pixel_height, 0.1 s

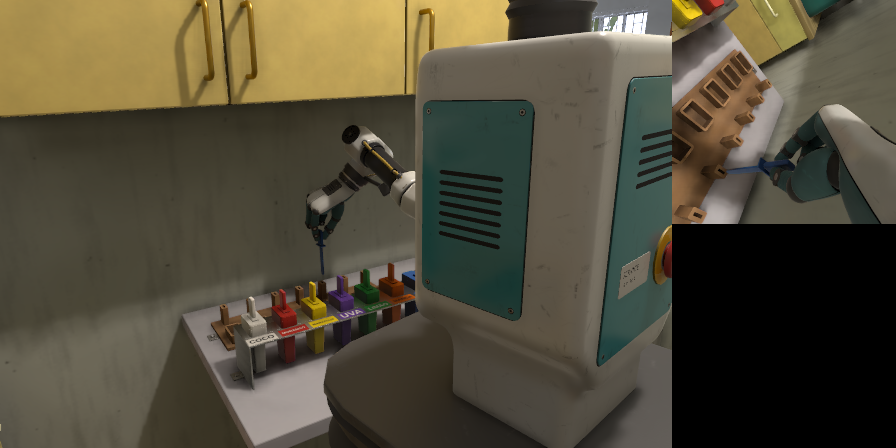R -47 349 1089, -21 94 28, -88 -5 -47, 0, tips 15 38 124, 16 55 125, 7 44 69, -10 40 61, -21 40 55. Base. Camera 517, -1 28 96, 100 3 0

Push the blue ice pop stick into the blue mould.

R334223200499501501500t502513495i502487495m500500497r500501497l500501498 B500500500
